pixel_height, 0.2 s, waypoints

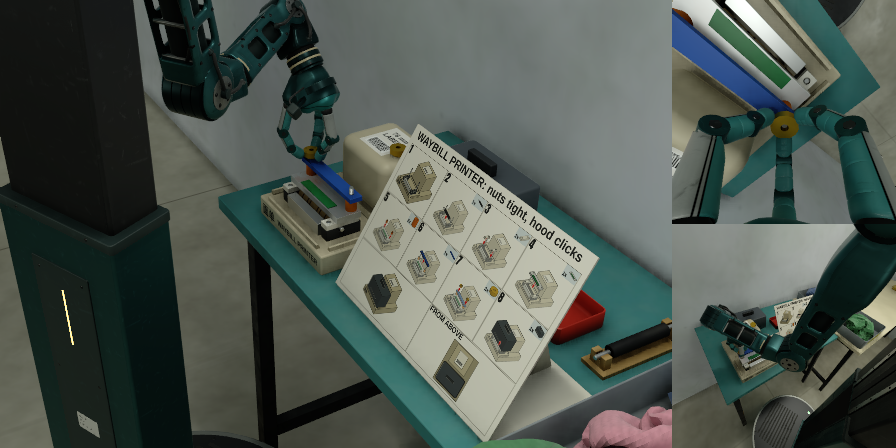R -42 860 1541, 0 100 0, -68 0 73, 24, tips 0 -20 152, 18 11 152, -17 10 152. Base. Camera 994, 0 55 83, 100 0 0

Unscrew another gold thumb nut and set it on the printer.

R311148135500458500485t500506497i491495496m509495496 B500500500
